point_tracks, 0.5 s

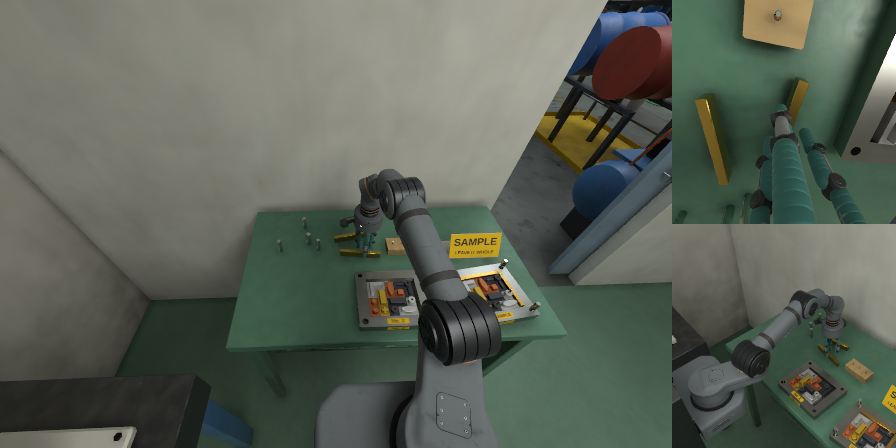R 112 95 1060, 0 70 71, 82 41 -40, 38. Base. Camera 1695, 0 -70 -72
0: (366.2, 226.0, 0.975)
1: (357.3, 243.9, 1.072)
2: (370.1, 250.5, 1.049)
base: (0.000, 0.000, 0.000)

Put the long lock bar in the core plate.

0: (365.9, 228.1, 0.983)
1: (357.1, 245.7, 1.080)
2: (369.9, 252.3, 1.057)
